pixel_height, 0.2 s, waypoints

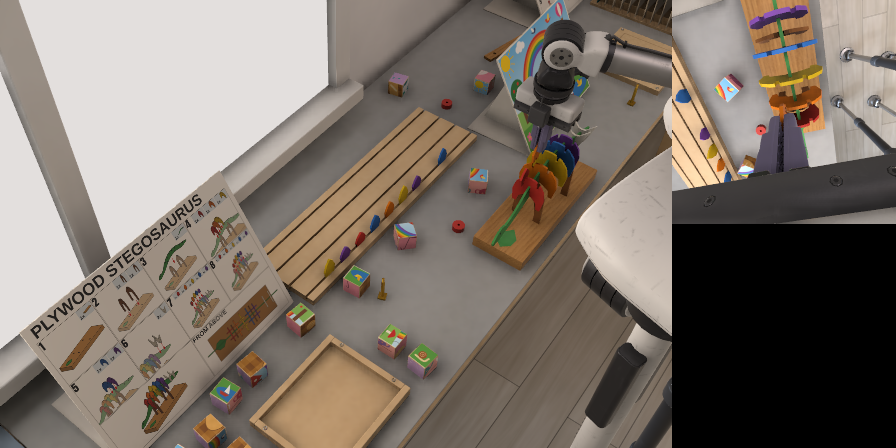R 372 1025 1091, 0 100 0, 78 0 -62, 3. Base. Camera 1232, -1 75 66, 100 1 0

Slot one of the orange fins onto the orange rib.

R538144202500500500497 B500500500
